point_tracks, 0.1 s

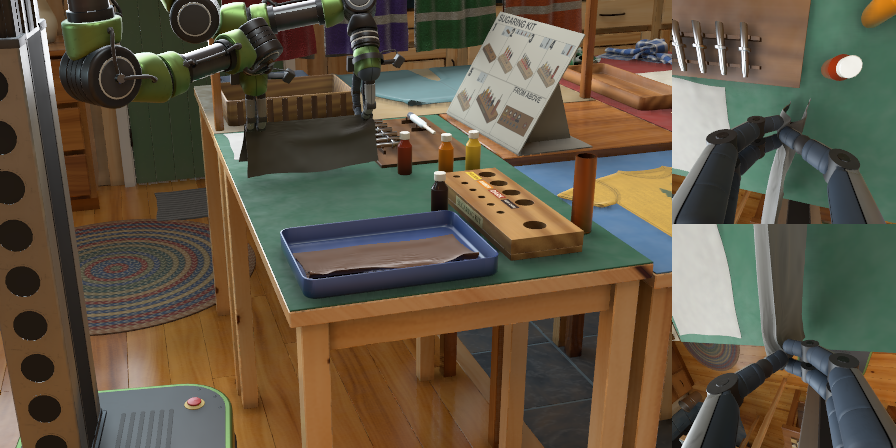R -173 -211 1844, -4 78 63, 22 62 -75, 0, tips 0 -5 141, 12 8 145, -12 6 144. L 63 -238 1895, -1 87 50, 23 48 -84, 0, tips 0 3 141, 12 -9 144, -12 -8 144. Base. Camera 1389, -3 -93 -36
0: (252.0, 72.9, 1.769)
1: (252.2, 120.7, 1.852)
2: (253.6, 125.7, 1.837)
3: (0.000, -0.005, 0.141)
4: (0.012, 0.008, 0.145)
5: (-0.012, 0.006, 0.144)
10: (365.6, 60.2, 1.835)
11: (365.2, 115.1, 1.886)
12: (362.9, 111.6, 1.903)
13: (0.000, 0.003, 0.141)
14: (0.012, -0.009, 0.144)
15: (-0.012, -0.008, 0.144)
base: (0.000, 0.000, 0.000)

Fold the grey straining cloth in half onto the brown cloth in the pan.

0: (251.8, 72.9, 1.769)
1: (252.0, 120.7, 1.852)
2: (253.4, 125.8, 1.837)
3: (0.000, 0.013, 0.131)
4: (0.012, -0.010, 0.136)
5: (-0.012, -0.009, 0.137)
10: (365.6, 60.1, 1.835)
11: (365.4, 115.0, 1.886)
12: (363.0, 111.5, 1.903)
13: (0.000, -0.013, 0.131)
14: (0.012, 0.006, 0.137)
15: (-0.012, 0.009, 0.136)
